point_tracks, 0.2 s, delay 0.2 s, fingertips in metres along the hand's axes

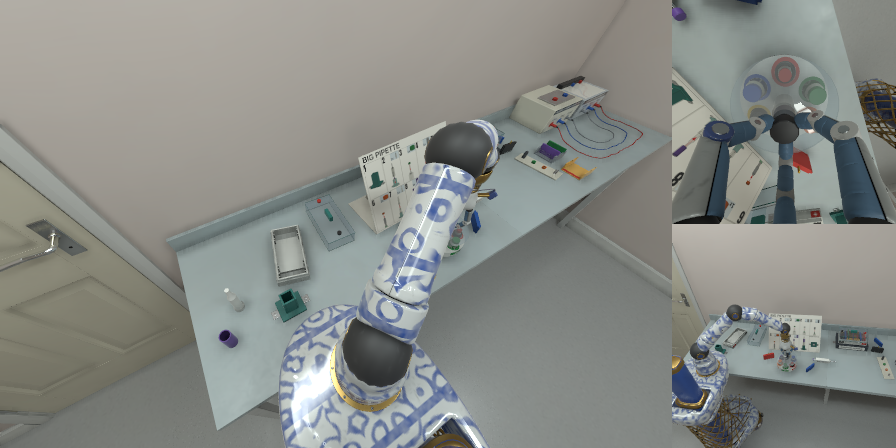R 383 -15 864, 1 62 78, -48 69 -54, 26, tips 0 -21 145, 20 10 146, -16 12 145. Base. Camera 1598, 0 -62 -78
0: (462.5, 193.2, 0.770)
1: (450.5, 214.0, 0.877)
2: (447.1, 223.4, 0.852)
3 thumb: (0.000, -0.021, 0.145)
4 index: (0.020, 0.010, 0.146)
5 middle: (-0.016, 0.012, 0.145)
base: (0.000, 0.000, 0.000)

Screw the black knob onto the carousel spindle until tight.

0: (462.0, 192.2, 0.769)
1: (449.7, 212.9, 0.877)
2: (446.9, 222.6, 0.851)
3 thumb: (0.000, -0.023, 0.145)
4 index: (0.021, 0.010, 0.146)
5 middle: (-0.017, 0.013, 0.145)
